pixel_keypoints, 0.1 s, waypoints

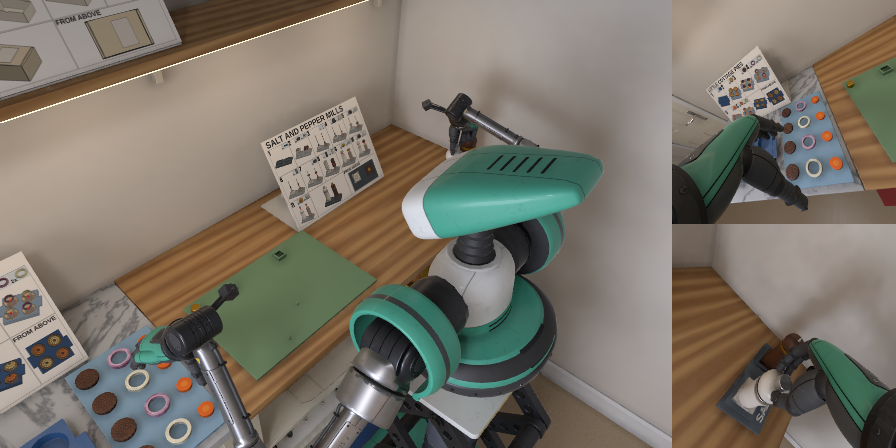R 390 -249 1606, 0 76 65, 50 -56 66, 29, tips 15 25 125, 24 68 126, 6 69 126, -10 41 66, -21 39 59. L -297 265 915, 0 76 66, 88 31 -36, 96, tips 15 12 123, 21 -106 124, 4 -106 125, -13 -107 122, -28 -104 102. Base. Camera 1037, 0 -76 -65

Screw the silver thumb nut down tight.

R623334498616387500620379496t500500500i500500500m500499499r500500500l501500500 L326650501365729500318691501 B500499500
